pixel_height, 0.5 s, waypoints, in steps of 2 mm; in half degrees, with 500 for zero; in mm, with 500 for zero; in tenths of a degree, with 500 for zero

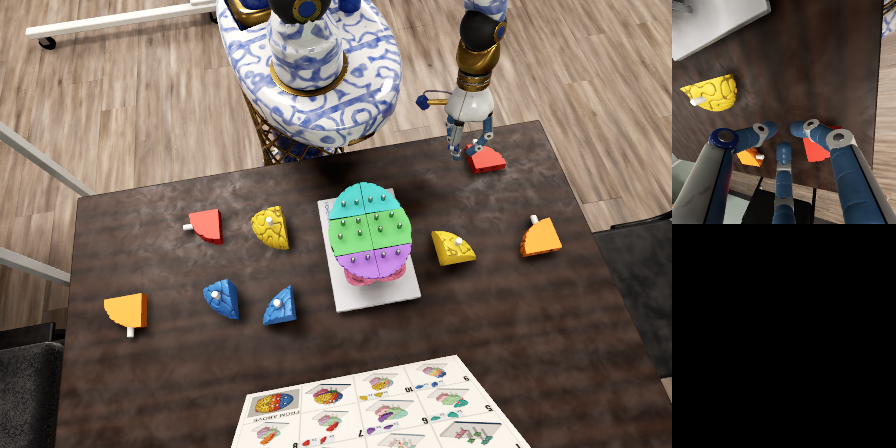R 246 715 466, 6 93 -36, 58 26 77, 20, tips 0 -18 146, 15 9 147, -15 9 146. Base. Camera 1566, -3 92 38, 100 3 0

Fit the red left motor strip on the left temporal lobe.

R474128405481433527501t500500500i499500499m500500500 B500500500
